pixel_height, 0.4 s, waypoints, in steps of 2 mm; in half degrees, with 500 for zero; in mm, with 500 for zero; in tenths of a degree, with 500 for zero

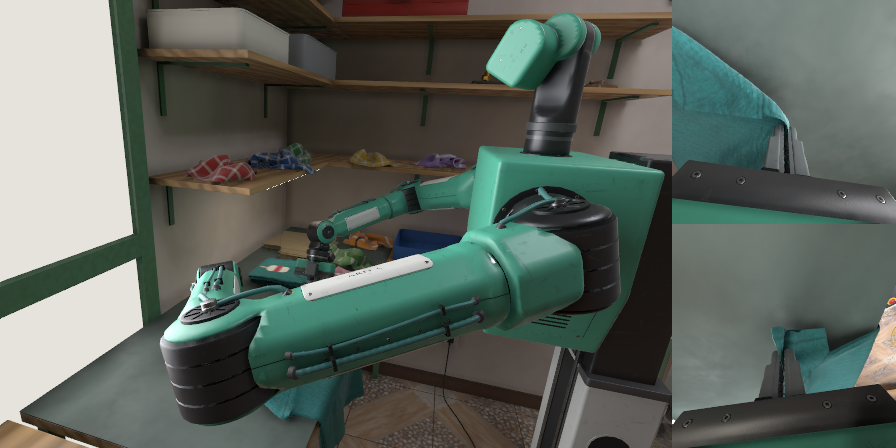R -50 528 980, -12 91 -40, 96 0 -28, 3. L -195 522 717, 7 97 25, -96 0 27, 3. Base. Camera 1387, 1 28 96, 100 -5 0

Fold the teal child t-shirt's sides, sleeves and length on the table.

R309301430500500500501 L236352433500500500503 B589500502
